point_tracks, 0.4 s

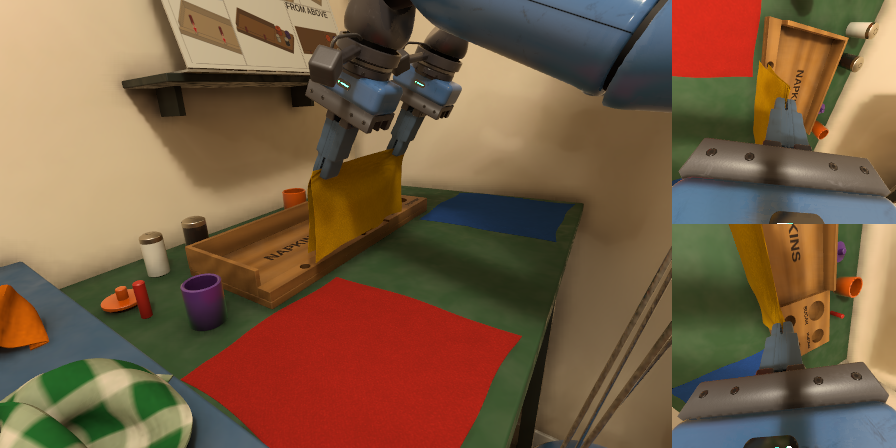R 104 -131 601, -31 76 57, -73 -57 37, 2. L -11 -75 460, -32 76 56, -73 -57 37, 2. Base. Camera 249, -6 -94 -33
0: (429.6, 74.2, 0.532)
1: (401.9, 148.6, 0.597)
2: (391.6, 142.2, 0.605)
10: (359.8, 71.7, 0.392)
11: (320.8, 160.7, 0.464)
12: (333.0, 169.4, 0.456)
base: (0.000, 0.000, 0.000)

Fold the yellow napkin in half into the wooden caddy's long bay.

0: (393.8, 82.7, 0.549)
1: (363.7, 150.1, 0.618)
2: (355.6, 143.3, 0.624)
10: (313.8, 82.3, 0.408)
11: (276.8, 160.6, 0.483)
12: (286.9, 170.1, 0.477)
